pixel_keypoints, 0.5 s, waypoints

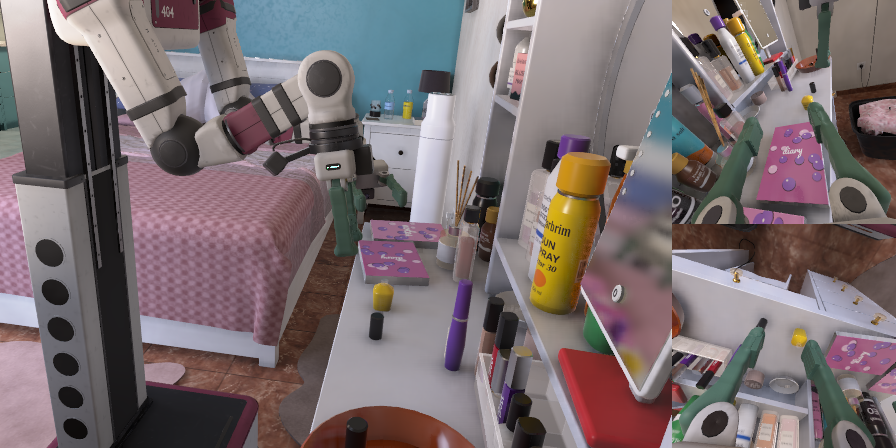R 17 18 688, 13 96 25, 14 -27 95, 48. L 78 -44 885, 22 48 -85, -98 12 -19, 58. Camera 375, 6 -94 -35

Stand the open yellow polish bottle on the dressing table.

done
